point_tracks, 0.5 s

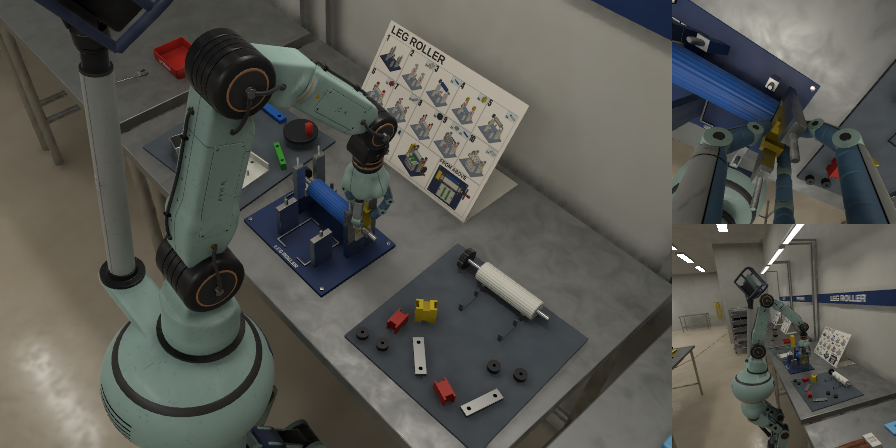R 57 -19 1469, -3 65 76, 66 58 -48, 29, tips 0 -24 147, 18 11 145, -18 11 146. Base. Camera 2076, 0 -66 -75
0: (365.7, 173.4, 1.378)
1: (354.4, 207.3, 1.481)
2: (370.3, 220.9, 1.457)
3: (0.000, -0.024, 0.147)
4: (0.018, 0.011, 0.145)
5: (-0.018, 0.011, 0.146)
base: (0.000, 0.000, 0.000)

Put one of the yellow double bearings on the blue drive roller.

0: (365.4, 173.5, 1.379)
1: (353.0, 206.2, 1.483)
2: (371.6, 222.0, 1.456)
3: (0.000, -0.029, 0.147)
4: (0.023, 0.014, 0.145)
5: (-0.022, 0.013, 0.146)
